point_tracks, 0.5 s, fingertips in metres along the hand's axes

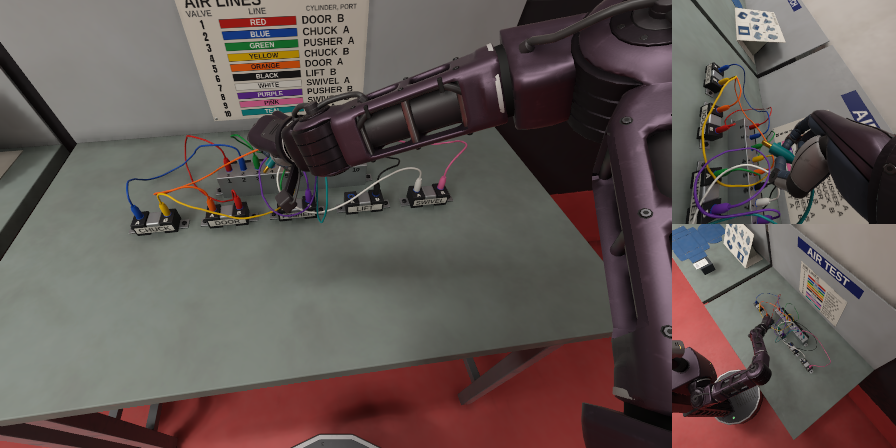R -102 -111 530, -3 15 99, -82 -58 6, 4, tips 15 27 90, 15 48 91, 5 37 52, -8 36 47, -18 35 43. Base. Head 0 50. Camera 531, 0 -64 -77
0: (260.0, 124.3, 0.412)
1: (280.0, 161.2, 0.529)
2: (268.7, 153.3, 0.531)
3 thumb: (0.015, 0.027, 0.090)
4 index: (0.015, 0.048, 0.091)
5 middle: (0.005, 0.037, 0.052)
6 ring: (-0.008, 0.036, 0.047)
7 little: (-0.018, 0.035, 0.043)
base: (0.000, 0.000, 0.000)
head: (0.000, 0.872)

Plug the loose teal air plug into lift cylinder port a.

0: (308.8, 130.4, 0.441)
1: (318.8, 144.0, 0.560)
2: (308.2, 140.1, 0.559)
3 thumb: (0.016, 0.034, 0.087)
4 index: (0.016, 0.041, 0.087)
5 middle: (0.005, 0.038, 0.052)
6 ring: (-0.009, 0.035, 0.047)
head: (0.002, 0.873)
